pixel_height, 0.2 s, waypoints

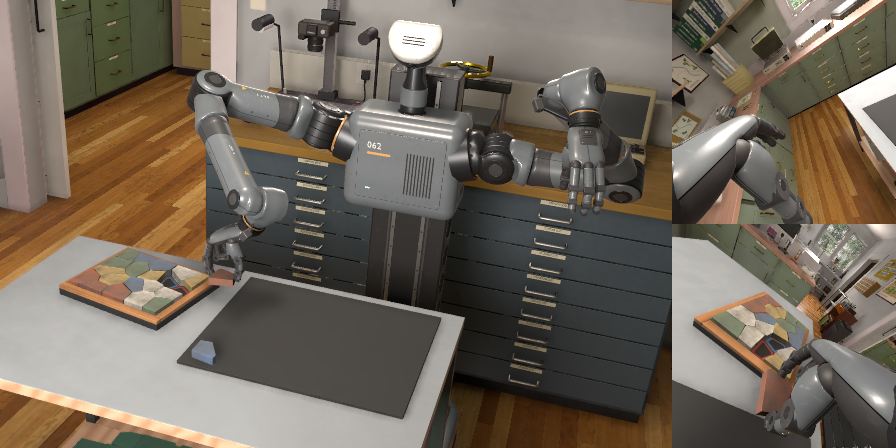R -204 916 1665, -1 100 1, -89 -1 45, 32, tips 16 10 123, 26 74 125, 6 44 63, -14 43 56. L 507 606 1493, 0 100 0, 2 0 100, 96, tips 17 13 122, 29 -106 123, 6 -107 125, -18 -107 121. Base. Camera 990, 3 42 91, 100 -6 0

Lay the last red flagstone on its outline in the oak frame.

R200270074500522501485t501509500i499491499m500500500r500500500 L570195384 B500500500
